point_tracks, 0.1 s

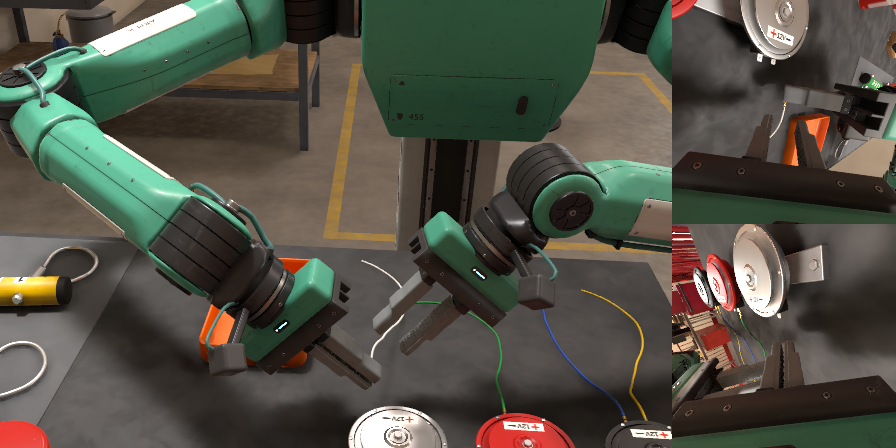R 30 148 721, 73 61 30, -68 60 42, 2. L 63 109 737, -68 68 29, -74 -61 -29, 28. Camera 1399, 1 -86 -51
0: (273.9, 301.2, 0.685)
1: (372.6, 365.0, 0.717)
2: (357.1, 376.6, 0.726)
10: (483.3, 251.7, 0.702)
11: (380.1, 316.6, 0.730)
12: (413.4, 343.1, 0.744)

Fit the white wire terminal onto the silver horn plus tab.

0: (273.7, 301.3, 0.685)
1: (371.6, 365.7, 0.717)
2: (357.6, 376.1, 0.725)
10: (481.8, 254.9, 0.702)
11: (378.5, 319.3, 0.730)
12: (411.9, 345.7, 0.744)
